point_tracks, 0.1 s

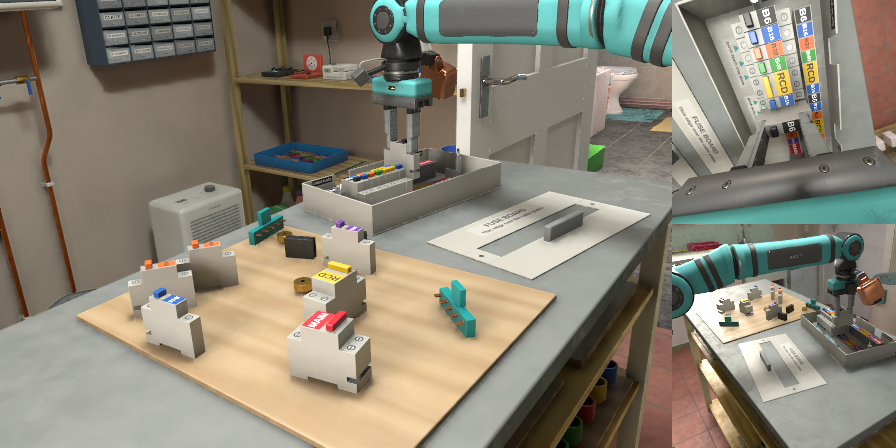R 124 -151 1131, 6 93 36, -63 -24 74, 42. Base. Camera 377, -6 -93 -35
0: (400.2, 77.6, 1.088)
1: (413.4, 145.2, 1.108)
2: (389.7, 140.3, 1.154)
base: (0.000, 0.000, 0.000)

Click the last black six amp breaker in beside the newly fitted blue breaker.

0: (399.9, 93.6, 1.096)
1: (411.1, 160.0, 1.120)
2: (391.2, 155.4, 1.158)
